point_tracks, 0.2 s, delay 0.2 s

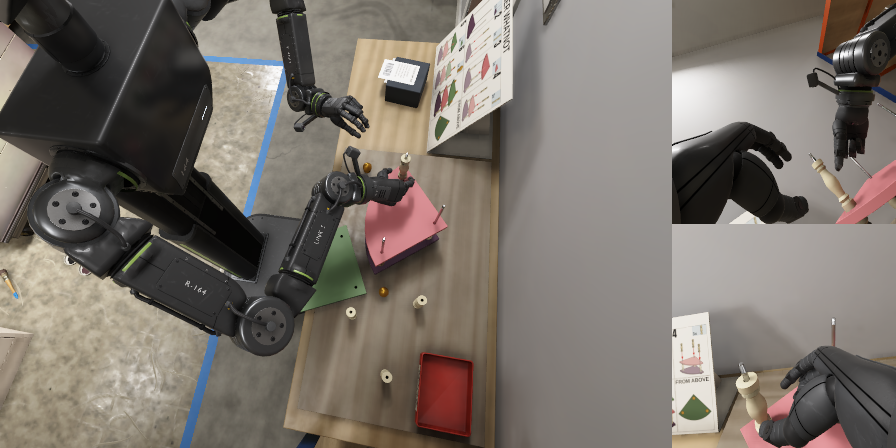R 152 -115 816, 40 -44 81, 89 40 -23, 26, tips 13 13 105, 13 66 106, 6 36 62, -8 34 56, -18 33 50. L 60 -233 855, 77 63 10, -22 11 97, 40, tips 13 -13 105, 20 -66 105, 5 -66 106, -9 -34 55, -18 -33 50. Base. Camera 941, -8 -34 -94
0: (384.3, 193.0, 0.720)
1: (389.8, 171.1, 0.821)
2: (407.8, 178.1, 0.811)
3: (0.013, 0.013, 0.105)
4: (0.013, 0.066, 0.106)
5: (0.006, 0.036, 0.062)
6: (-0.008, 0.034, 0.056)
7: (-0.018, 0.033, 0.050)
10: (322.0, 97.2, 0.842)
11: (355.7, 133.9, 0.884)
12: (362.7, 124.9, 0.825)
13: (0.013, -0.013, 0.105)
14: (0.020, -0.066, 0.105)
15: (0.005, -0.066, 0.106)
16: (-0.009, -0.034, 0.055)
17: (-0.018, -0.033, 0.050)
base: (0.000, 0.000, 0.000)

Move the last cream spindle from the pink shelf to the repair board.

0: (385.3, 193.2, 0.723)
1: (390.8, 171.3, 0.824)
2: (408.5, 178.3, 0.814)
3: (0.013, 0.014, 0.105)
4: (0.013, 0.064, 0.106)
5: (0.006, 0.036, 0.061)
6: (-0.009, 0.034, 0.055)
7: (-0.017, 0.033, 0.049)
10: (322.0, 97.3, 0.842)
11: (355.8, 134.0, 0.884)
12: (362.7, 125.1, 0.825)
15: (0.005, -0.065, 0.106)
